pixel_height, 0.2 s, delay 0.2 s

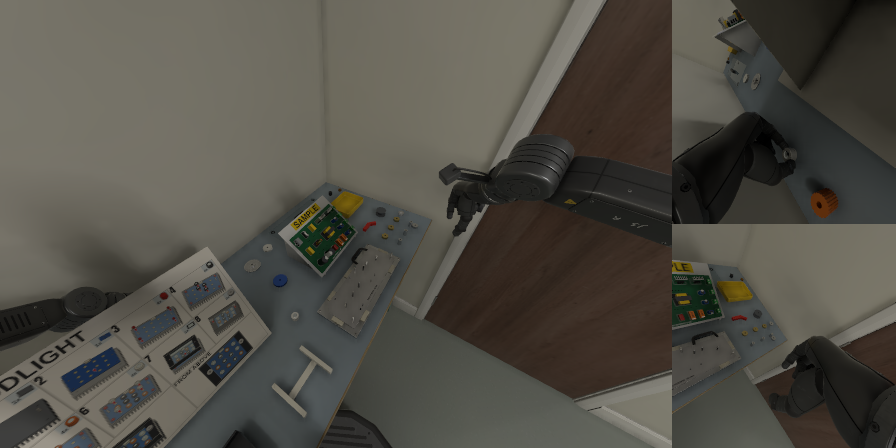R 277 350 394, 0 100 0, 12 0 99, 27, tips 15 17 124, 15 76 126, 7 43 74, -10 41 66, -21 39 60. L -491 636 310, -25 96 16, -75 -9 -65, 6, tips 15 -32 124, 15 -64 125, 7 -43 71, -10 -40 64, -21 -39 57. Base. Head 4 42. Camera 653, 0 67 74, 100 0 0

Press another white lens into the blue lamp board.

R453221304500500500501t500500500m500500500r500500500l500500500 L165310032500500500494t501490496i501509498m500500495r500500496l501500498 B500500500
